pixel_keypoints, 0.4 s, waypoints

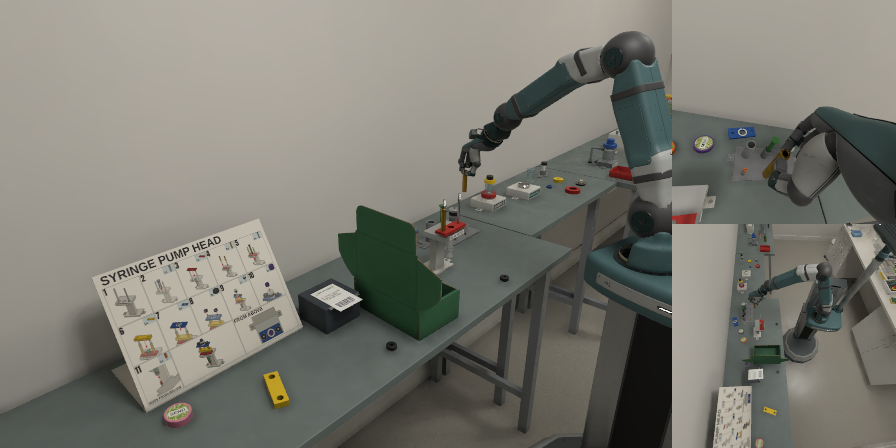R 392 -146 1565, -18 92 35, -20 -38 90, 2, tips 18 34 106, 18 58 108, 7 44 63. Base. Camera 763, -4 -92 -39

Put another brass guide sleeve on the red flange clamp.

R635352426626416428622414423t500505498i501492496m500500500 B500500500
